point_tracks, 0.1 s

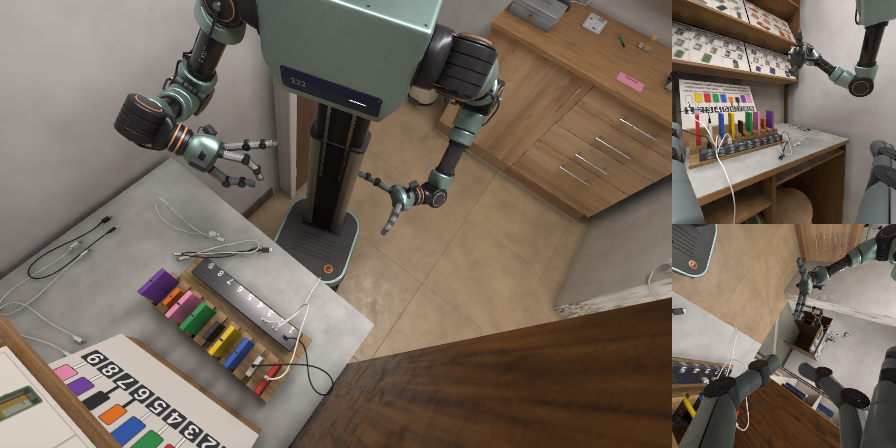R -191 -103 723, 75 40 53, 66 -51 -55, 59, tips 0 -13 146, 12 103 129, -12 23 147. L 99 -69 939, -91 11 -40, -29 -86 42, 126, tips 0 96 132, 12 -103 128, -12 -103 128. Base. Camera 1848, 12 -42 -90
0: (199.2, 150.1, 0.659)
1: (242.1, 187.5, 0.744)
2: (260.0, 167.1, 0.701)
3: (0.000, -0.013, 0.146)
4: (0.012, 0.103, 0.129)
5: (-0.012, 0.023, 0.147)
10: (402.1, 196.4, 0.987)
11: (360.4, 179.7, 0.969)
12: (377.1, 220.9, 0.908)
13: (0.000, 0.096, 0.132)
14: (0.012, -0.103, 0.128)
15: (-0.012, -0.103, 0.128)
base: (0.000, 0.000, 0.000)

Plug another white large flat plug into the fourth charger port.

0: (193.0, 162.3, 0.688)
1: (233.2, 193.5, 0.785)
2: (250.6, 181.3, 0.735)
10: (402.1, 196.4, 0.986)
11: (360.4, 179.7, 0.969)
12: (377.0, 220.9, 0.908)
